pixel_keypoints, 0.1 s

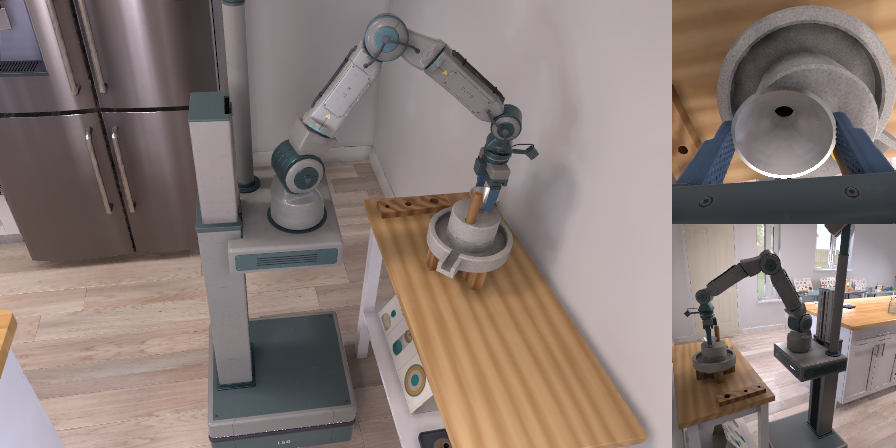R 396 -75 1434, -6 76 65, 8 65 -75, 78. Base. Camera 1077, 6 -76 -65

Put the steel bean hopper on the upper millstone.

R657402500640439506652479495
